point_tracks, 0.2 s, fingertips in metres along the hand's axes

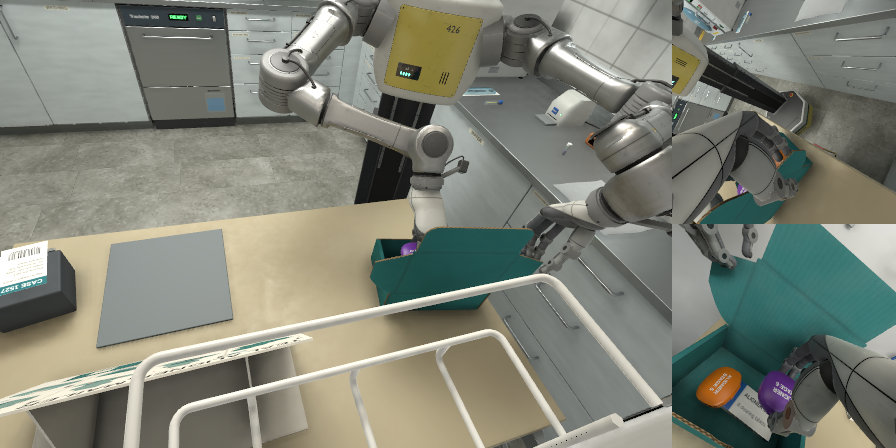R 188 63 764, -11 68 72, 9 73 -67, 56, tips 12 13 134, 25 85 135, 7 86 136, -11 84 131. L 391 72 666, -36 83 43, -6 44 -89, 34, tips 14 -26 134, 25 -76 136, 7 -76 135, -11 -77 131. Base. Camera 686, 12 -69 -72
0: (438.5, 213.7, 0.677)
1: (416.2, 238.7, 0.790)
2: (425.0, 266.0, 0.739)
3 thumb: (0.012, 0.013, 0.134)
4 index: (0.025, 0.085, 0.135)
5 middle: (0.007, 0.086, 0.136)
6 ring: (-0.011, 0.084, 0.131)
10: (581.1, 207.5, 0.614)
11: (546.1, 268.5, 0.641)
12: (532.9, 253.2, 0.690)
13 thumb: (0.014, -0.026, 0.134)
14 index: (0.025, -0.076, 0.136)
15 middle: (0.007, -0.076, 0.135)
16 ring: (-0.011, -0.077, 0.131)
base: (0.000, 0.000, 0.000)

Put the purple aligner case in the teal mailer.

0: (434.6, 230.1, 0.715)
1: (414.8, 254.3, 0.822)
2: (421.5, 275.9, 0.781)
3 thumb: (0.010, 0.032, 0.131)
4 index: (0.024, 0.075, 0.134)
5 middle: (0.006, 0.079, 0.134)
6 ring: (-0.011, 0.081, 0.131)
10: (580.8, 207.6, 0.614)
11: (545.8, 268.5, 0.641)
12: (532.7, 253.3, 0.690)
13 thumb: (0.014, -0.025, 0.134)
